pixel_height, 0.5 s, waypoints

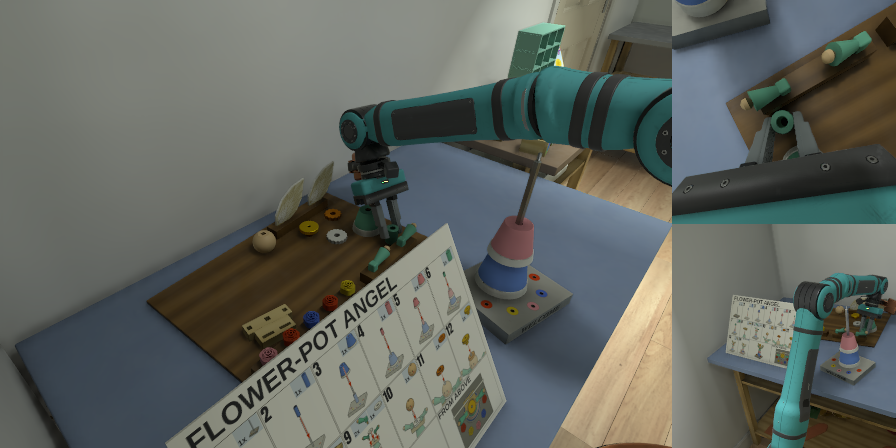R 121 549 745, 27 87 -41, -84 0 -55, 26. Base. Camera 586, 0 58 81, 100 -1 0

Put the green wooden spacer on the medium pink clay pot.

R399187151500520500495 B500500500
